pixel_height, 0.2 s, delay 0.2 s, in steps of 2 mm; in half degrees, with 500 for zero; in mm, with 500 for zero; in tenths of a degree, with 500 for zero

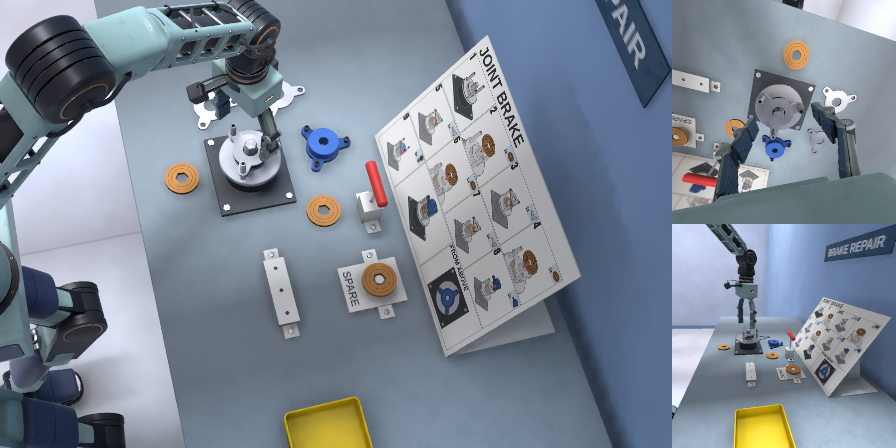R -14 1434 847, -1 100 0, -70 -1 71, 93. Base. Camera 2384, 8 90 43, 100 -9 0

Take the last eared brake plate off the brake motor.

R245139458500500499500
